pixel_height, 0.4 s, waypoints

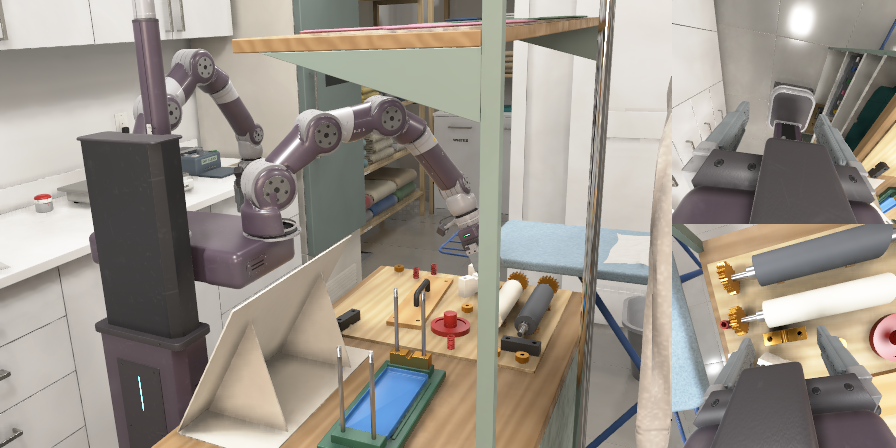R 359 603 1578, 37 91 -20, -49 1 -87, 90. L -262 516 1926, 0 100 0, 88 0 -48, 94. Base. Camera 693, -1 28 96, 100 5 0

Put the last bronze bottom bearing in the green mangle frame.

R492289031500497500500 L254208178500500500500 B500500500
